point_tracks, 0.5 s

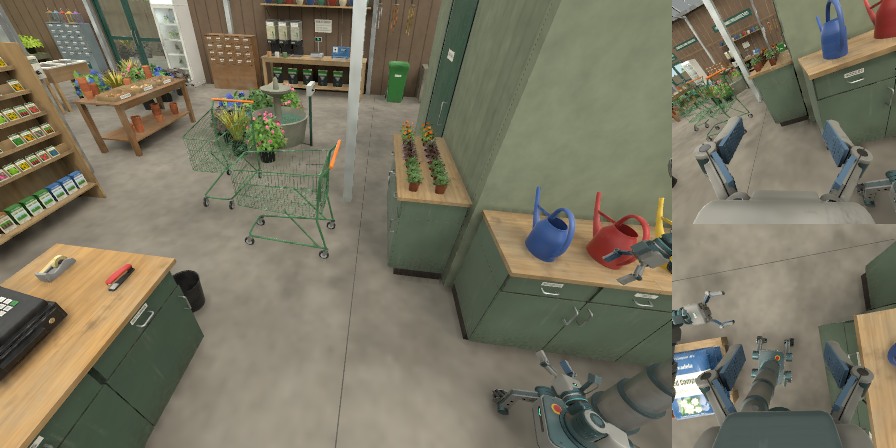R 960 163 975, -46 60 65, 27 -60 75, 96. L 784 483 1020, 12 -56 82, 90 40 15, 96. Base. Camera 1985, 3 -78 -62
0: (652.1, 251.1, 0.897)
1: (619.0, 282.3, 0.931)
2: (603.4, 258.3, 1.018)
10: (569.0, 390.1, 0.921)
11: (562.7, 360.8, 1.028)
12: (537.4, 350.2, 1.011)
base: (0.000, 0.000, 0.000)

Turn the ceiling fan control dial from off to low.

10: (569.0, 390.0, 0.921)
11: (562.7, 360.7, 1.028)
12: (537.5, 350.1, 1.012)
base: (0.159, 0.003, -0.033)
